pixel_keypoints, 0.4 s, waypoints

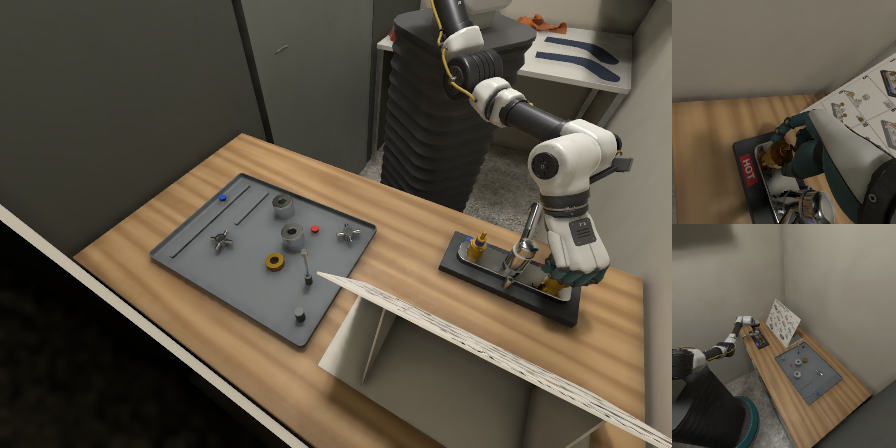R 425 93 568, 16 62 77, 20 74 -64, 12, tips -3 27 124, 32 63 125, 6 45 69, -10 42 61, -22 41 56. Base. Camera 589, -4 -65 -76

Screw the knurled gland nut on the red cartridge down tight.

R757517500721566496731581505t516506498i489494497m500500499r500500500l501500499 B500500500
